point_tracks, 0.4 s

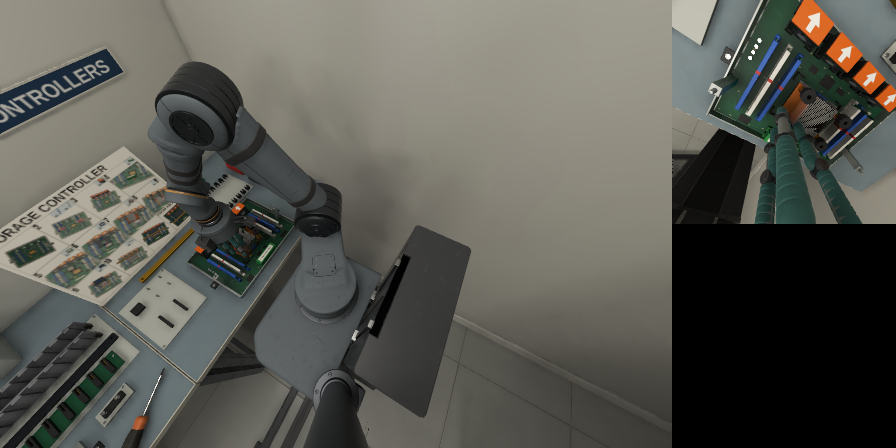R -320 82 742, 1 51 86, -75 -56 34, 30. Base. Camera 749, 0 -51 -86
0: (222.5, 230.2, 0.639)
1: (242.9, 252.4, 0.733)
2: (233.9, 243.3, 0.750)
base: (0.000, 0.000, 0.000)

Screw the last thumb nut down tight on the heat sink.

0: (222.5, 230.3, 0.638)
1: (243.3, 247.3, 0.742)
2: (233.5, 248.3, 0.741)
